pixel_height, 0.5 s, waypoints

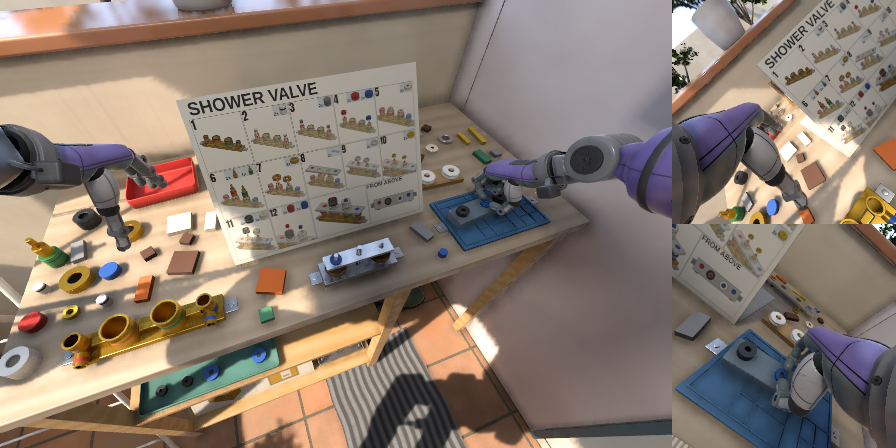R 330 455 417, 0 100 0, -43 0 90, 8, tips 18 31 107, 18 62 108, 6 45 65, -10 42 57. L -285 308 271, 0 100 0, 0 0 -100, 96, tips 15 12 123, 21 -106 124, 4 -106 125, -13 -107 122. Base. Head 0 52. Camera 486, 0 78 62, 100 0 0

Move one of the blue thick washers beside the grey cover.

R488196054500500500507t499495500i499506500m500500501r500500501 L140208178 B500500500
